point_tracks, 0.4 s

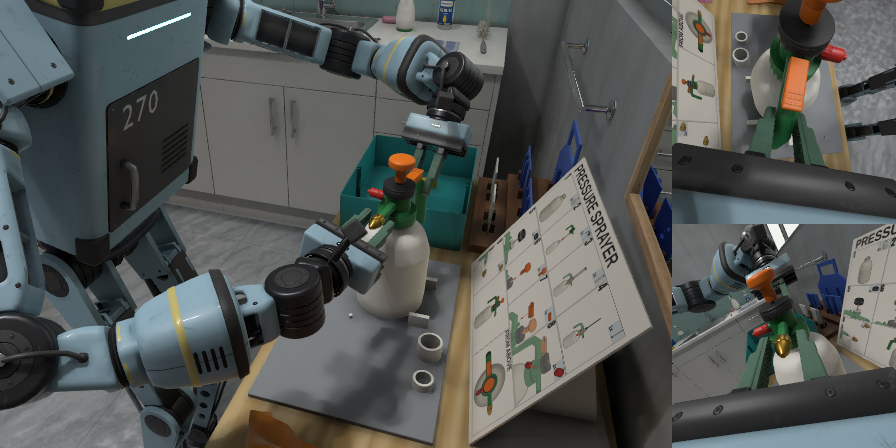R 61 -1 786, 53 -46 71, 82 49 -30, 30. L 147 -67 914, -35 94 -5, -85 -29 43, 21. Base. Camera 651, 1 -84 -55
0: (332.7, 262.9, 0.701)
1: (361.1, 214.3, 0.793)
2: (388.7, 230.2, 0.778)
10: (440.6, 122.3, 0.920)
11: (407.2, 182.1, 0.923)
12: (428.5, 188.2, 0.905)
base: (0.000, 0.000, 0.000)

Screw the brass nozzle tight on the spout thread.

0: (331.3, 263.3, 0.700)
1: (365.9, 218.0, 0.789)
2: (381.3, 226.9, 0.781)
10: (440.7, 122.3, 0.920)
11: (410.5, 183.0, 0.920)
12: (425.3, 187.2, 0.908)
